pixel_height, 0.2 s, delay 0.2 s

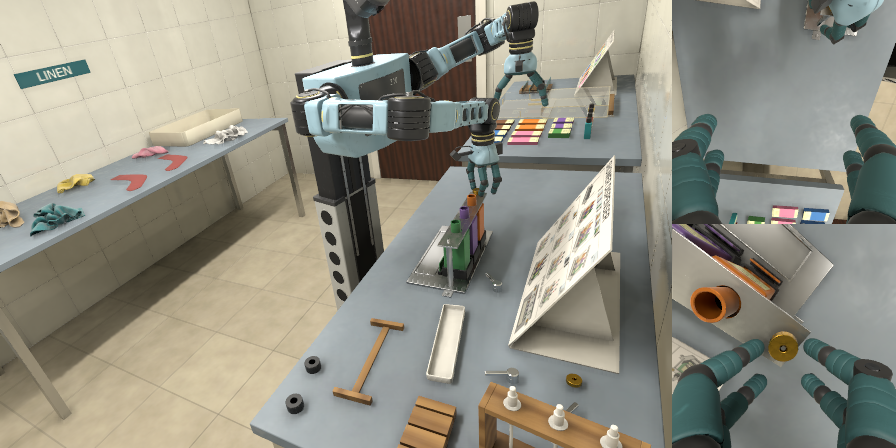R 337 536 1124, 0 100 0, -13 0 99, 33, tips 18 -25 131, 19 25 131, -19 24 131, -19 -24 131. L 474 339 1237, 0 100 0, -92 0 40, 112, tips 19 66 131, 19 -67 131, -19 -66 131, -19 66 131. Base. Camera 686, -8 46 89, 99 17 0

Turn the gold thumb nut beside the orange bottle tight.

R477185151500385500499t500501500i500500500m500501500r500500500 L518101348500500500499t500500500i500500500m500500500r500499500 B500500500
